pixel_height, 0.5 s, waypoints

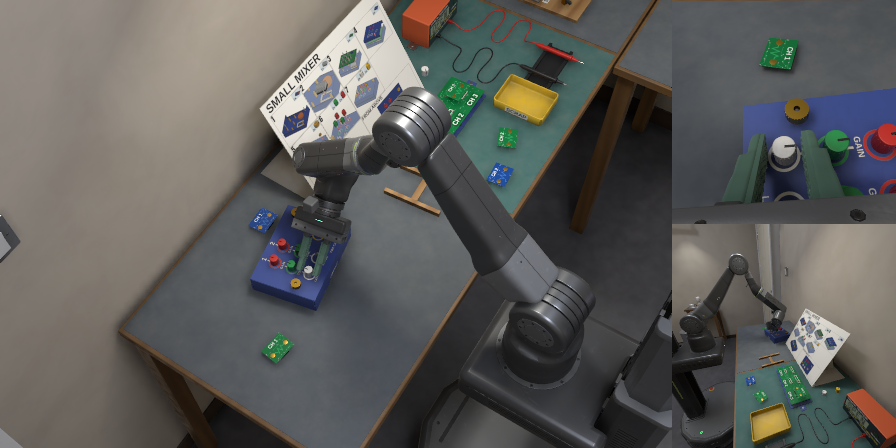R -148 1580 889, -32 64 -70, -91 0 41, 26. Base. Camera 1652, -5 85 53, 100 6 0

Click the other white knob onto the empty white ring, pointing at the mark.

R313243120502510495510 B500500500
